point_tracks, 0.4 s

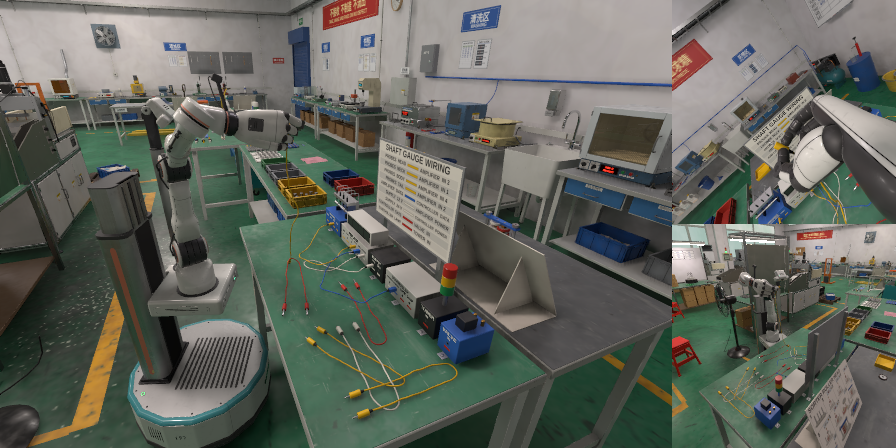R -138 -299 1040, 37 -11 92, 92 15 -36, 0, tips 24 53 154, 26 80 157, 9 64 88, -15 61 79, -31 60 72. Base. Camera 1554, 0 -91 -42
0: (269.2, 119.9, 0.929)
1: (287.8, 126.6, 1.044)
2: (293.4, 126.8, 1.036)
3: (0.024, 0.053, 0.154)
4: (0.026, 0.080, 0.157)
5: (0.009, 0.064, 0.088)
6: (-0.015, 0.061, 0.079)
7: (-0.031, 0.060, 0.072)
base: (0.000, 0.000, 0.000)

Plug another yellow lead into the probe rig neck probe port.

0: (266.5, 106.7, 0.930)
1: (285.8, 113.2, 1.043)
2: (291.4, 113.3, 1.036)
3: (0.026, 0.065, 0.148)
4: (0.028, 0.068, 0.150)
5: (0.009, 0.064, 0.089)
6: (-0.015, 0.062, 0.079)
